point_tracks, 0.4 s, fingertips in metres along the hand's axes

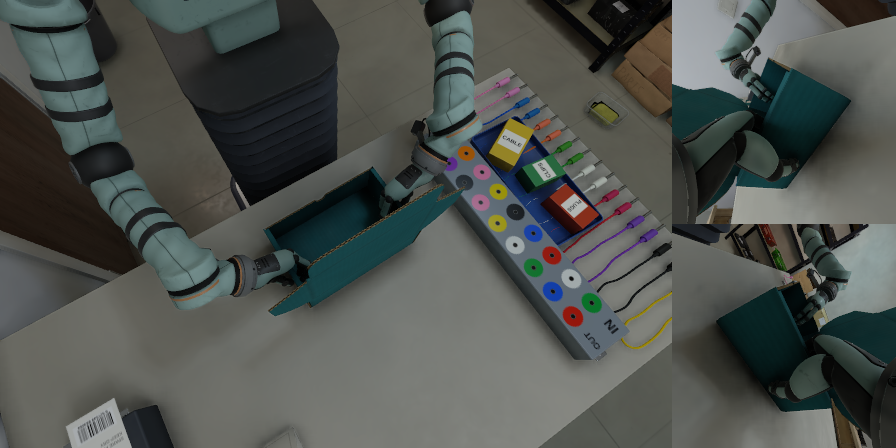R -76 99 676, 31 48 82, 83 -56 2, 10, tips 12 27 105, 17 50 104, 3 51 104. L 116 -20 718, 4 65 76, 83 -45 34, 12, tips 11 -27 103, 18 -51 104, 4 -53 104. Base. Camera 697, 0 -34 -94
0: (263.8, 249.3, 0.578)
1: (287.3, 281.1, 0.676)
2: (300.9, 271.8, 0.676)
3 thumb: (0.012, 0.027, 0.105)
4 index: (0.017, 0.050, 0.104)
5 middle: (0.003, 0.051, 0.104)
10: (399.9, 166.3, 0.627)
11: (400.0, 209.4, 0.724)
12: (387.4, 216.5, 0.713)
13 thumb: (0.011, -0.027, 0.103)
14 index: (0.018, -0.051, 0.104)
15 middle: (0.004, -0.053, 0.104)
base: (0.000, 0.000, 0.000)

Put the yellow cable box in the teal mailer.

0: (269.0, 238.2, 0.540)
1: (274.6, 277.1, 0.641)
2: (306.0, 257.0, 0.649)
3 thumb: (0.013, 0.010, 0.104)
4 index: (0.017, 0.068, 0.105)
5 middle: (0.003, 0.067, 0.105)
10: (398.2, 159.5, 0.584)
11: (409.3, 192.0, 0.696)
12: (375.6, 212.0, 0.677)
13 thumb: (0.013, -0.001, 0.104)
14 index: (0.018, -0.078, 0.105)
15 middle: (0.004, -0.077, 0.105)
